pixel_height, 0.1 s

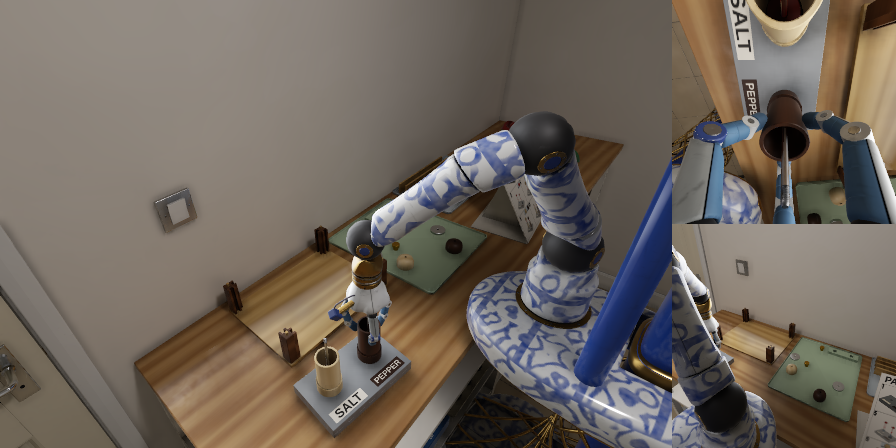R 32 687 584, 1 100 0, -18 0 98, 46, tips 0 -30 146, 27 16 146, -28 16 146. Base. Camera 812, -3 56 83, 100 6 0

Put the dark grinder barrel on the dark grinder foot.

R368327125500500500485t500512496i485491494m517491493 B500500500
